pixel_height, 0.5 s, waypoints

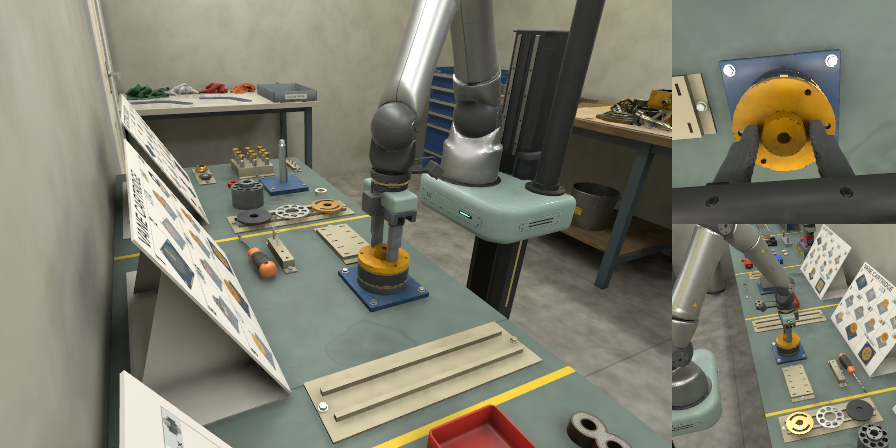R 98 365 687, 0 100 0, 41 0 -91, 46. Base. Camera 447, 1 42 91, 100 -2 0

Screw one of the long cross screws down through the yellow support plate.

R380238098500493500472
